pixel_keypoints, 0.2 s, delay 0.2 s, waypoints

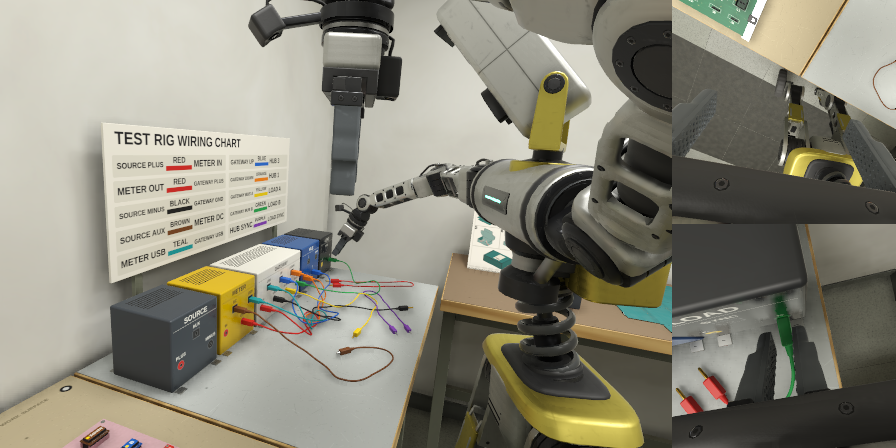R 3 98 1393, -51 80 33, 34 -17 93, 16. L 10 -48 392, -6 98 20, 7 -20 98, 110. Base. Camera 453, 6 -98 -20

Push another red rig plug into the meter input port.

R521487486502529486505525486 L517239499 B500500500
